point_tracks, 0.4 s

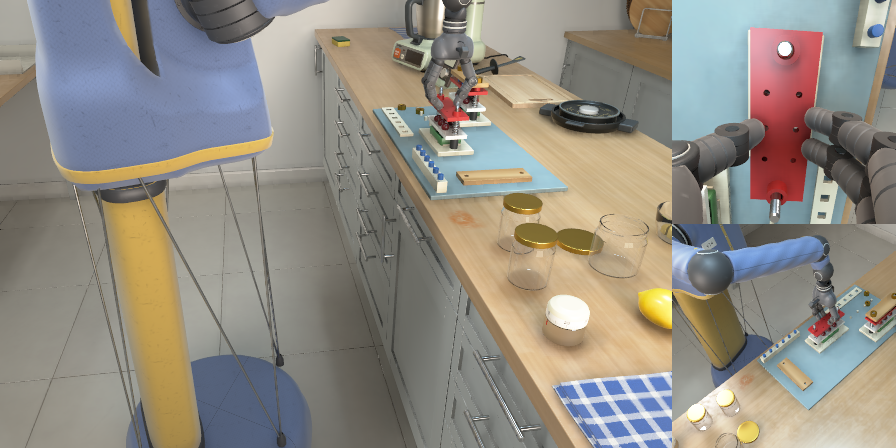R 302 -336 1553, 0 87 49, -99 8 -13, 33, tips 0 -29 177, 15 27 179, -15 27 179. Base. Camera 1518, 0 -87 -48
0: (450.9, 53.3, 1.494)
1: (456.3, 98.1, 1.556)
2: (437.2, 99.1, 1.549)
3: (0.000, -0.029, 0.177)
4: (0.015, 0.027, 0.179)
5: (-0.015, 0.027, 0.179)
base: (0.000, 0.000, 0.000)

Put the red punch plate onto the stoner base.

0: (451.1, 53.1, 1.494)
1: (458.0, 97.8, 1.556)
2: (435.8, 98.9, 1.548)
3: (0.000, -0.035, 0.177)
4: (0.015, 0.033, 0.179)
5: (-0.015, 0.033, 0.179)
